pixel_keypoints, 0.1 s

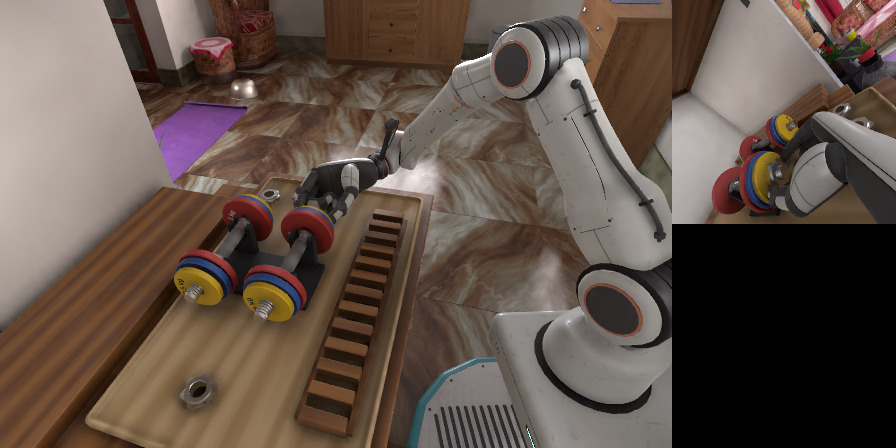R -41 -23 818, -32 74 -59, -93 -14 33, 31, tips 21 30 177, 22 103 178, 9 62 105, -14 57 94, -30 56 85. Base. Camera 596, -4 -76 -65

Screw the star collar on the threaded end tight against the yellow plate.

R498428498489486499470481496t500500500i500500500m500500500r500500500l500500500
